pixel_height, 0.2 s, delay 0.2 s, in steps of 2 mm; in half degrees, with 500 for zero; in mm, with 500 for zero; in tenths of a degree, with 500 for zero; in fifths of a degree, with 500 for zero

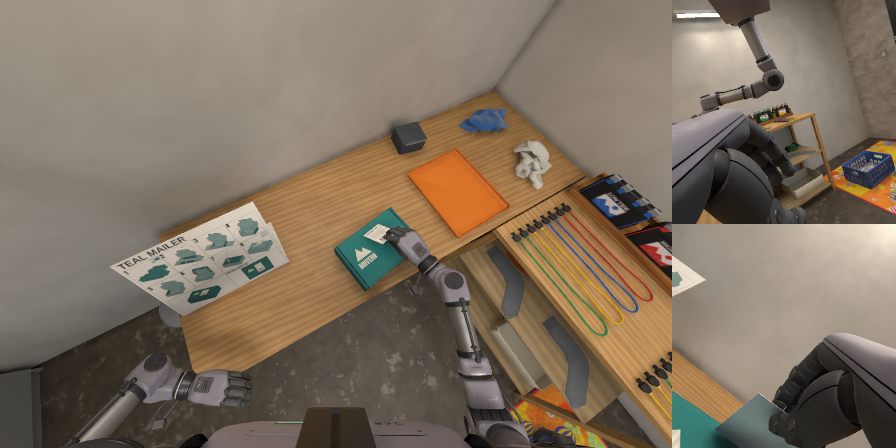R 177 729 232, -45 70 56, -44 -71 54, 0, tips 15 41 124, 21 52 125, 5 52 125, -11 50 121, -28 49 110. L -273 779 -235, 54 77 -33, -84 53 -14, 30, tips 15 -24 124, 22 -69 125, 5 -70 125, -13 -70 121, -33 -71 110. Base. Head 0 69. Camera 1686, 0 93 36, 100 0 0

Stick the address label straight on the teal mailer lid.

R390247458503500503500t502510497i499492497m500496498r500499499l500500500 L240398453500500500499t500500500i500500500m500500500r500500500l500500500 B500500500 E500500
